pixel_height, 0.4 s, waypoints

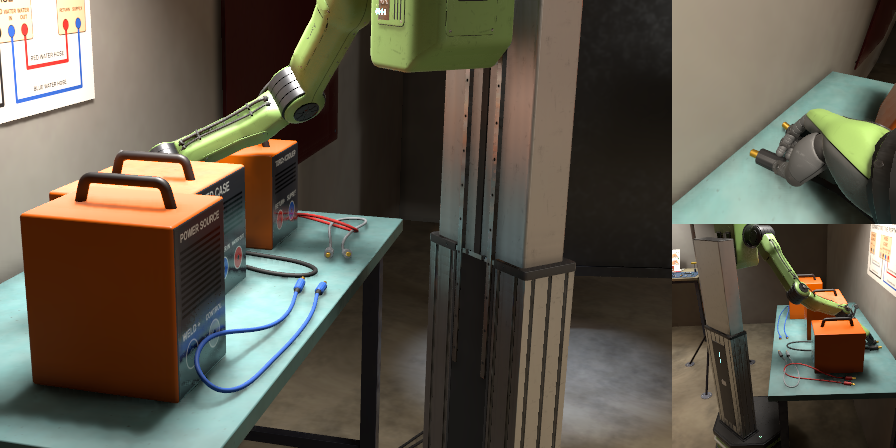R -455 558 1906, -54 82 -20, -16 13 98, 9, tips 19 38 122, 23 60 124, 6 64 125, -10 41 59. Base. Camera 588, 0 27 96, 100 -1 0

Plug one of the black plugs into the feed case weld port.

R109218066502498505491t500529486i498485495m499483492r500501498 B500500500
